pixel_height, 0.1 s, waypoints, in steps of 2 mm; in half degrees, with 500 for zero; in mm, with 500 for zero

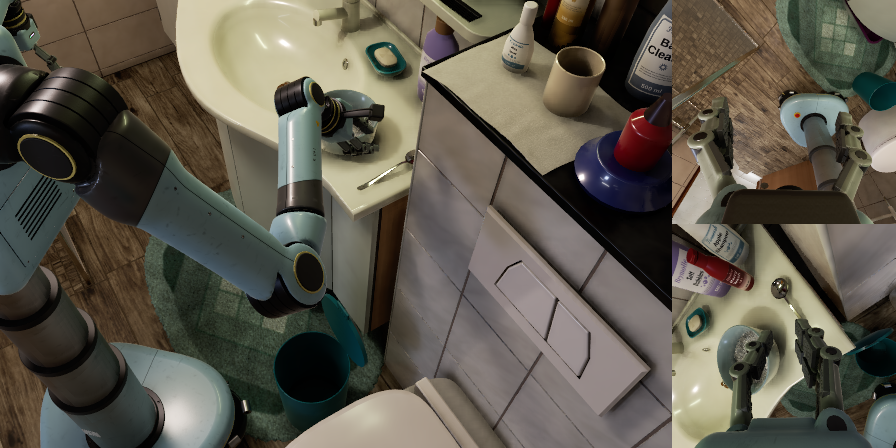R 62 880 852, 53 76 37, -2 44 -90, 27. L -655 914 1069, 0 100 0, 97 0 -23, 104. Camera 1827, 0 81 59, 100 0 0

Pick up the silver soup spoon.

R379140454472456452500 L038078457
